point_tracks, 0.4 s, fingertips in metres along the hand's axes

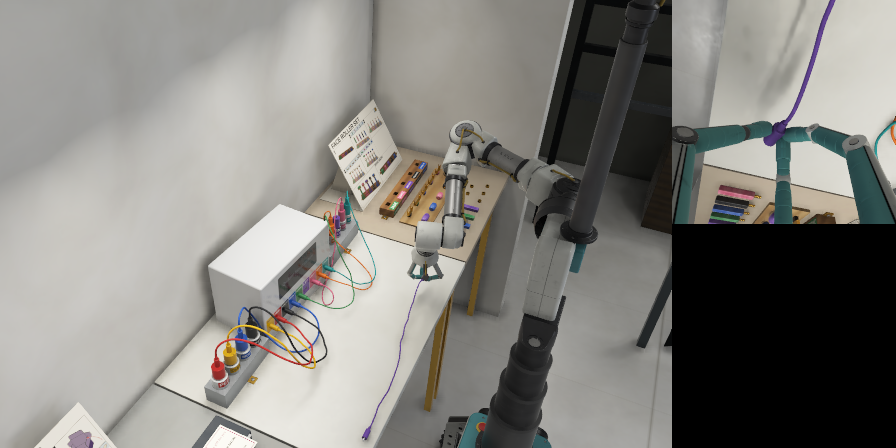R 284 171 2074, 6 48 88, -83 -46 31, 6, tips 0 -20 198, 3 2 199, -4 1 199. Base. Camera 2341, 0 -79 -62
0: (423.1, 259.2, 1.969)
1: (424.2, 276.5, 2.070)
2: (417.4, 272.7, 2.078)
3 thumb: (0.000, -0.020, 0.198)
4 index: (0.003, 0.002, 0.199)
5 middle: (-0.004, 0.001, 0.199)
base: (0.000, 0.000, 0.000)

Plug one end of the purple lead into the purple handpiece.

0: (414.6, 230.0, 1.977)
1: (410.4, 255.9, 2.063)
2: (400.8, 246.3, 2.081)
3 thumb: (0.000, 0.000, 0.191)
4 index: (-0.026, -0.015, 0.183)
5 middle: (0.025, -0.014, 0.183)
